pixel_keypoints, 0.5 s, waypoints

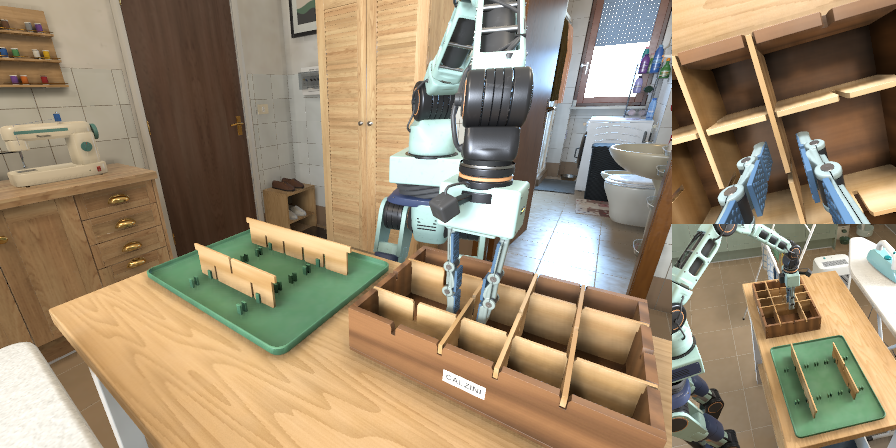R 194 116 487, 3 93 36, -79 -19 58, 30. Base. Camera 364, -4 -93 -36

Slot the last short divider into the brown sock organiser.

R621439481632567486596556479 B500500500
